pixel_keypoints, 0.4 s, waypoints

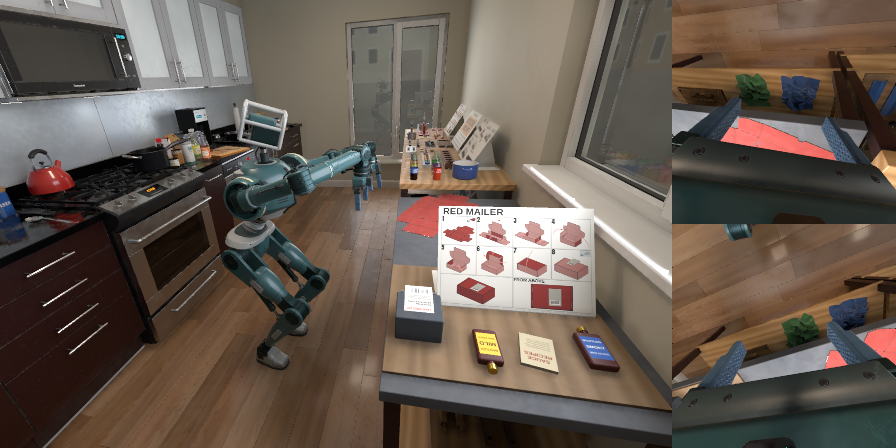R 110 -91 1340, 6 91 42, 33 -41 85, 110. L 211 -197 1683, 19 97 14, 50 -22 84, 110. Base. Camera 648, -6 -91 -42

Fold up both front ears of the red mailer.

R524426500 L534406459545433472536446476
